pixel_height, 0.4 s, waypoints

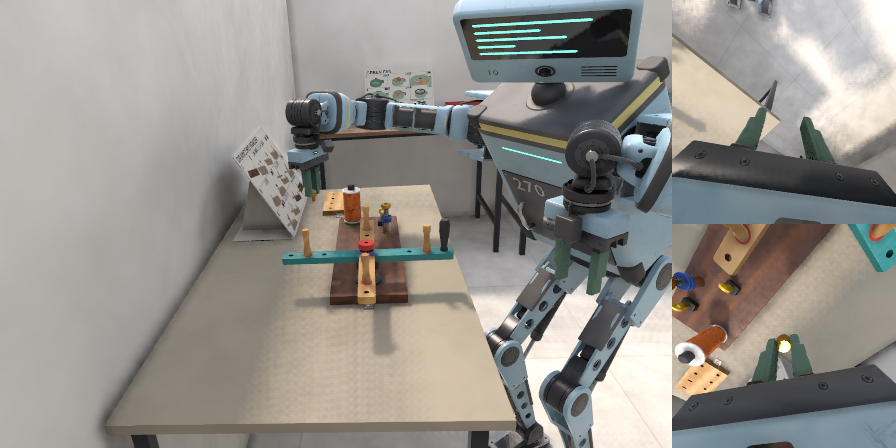R -94 426 1265, 1 100 0, -59 1 -81, 18. L 350 406 689, 0 100 -1, 45 -1 -89, 48. Base. Camera 617, -3 38 92, 100 7 0

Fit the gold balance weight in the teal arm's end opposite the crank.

R291218177500494501482 L576278211 B500500500
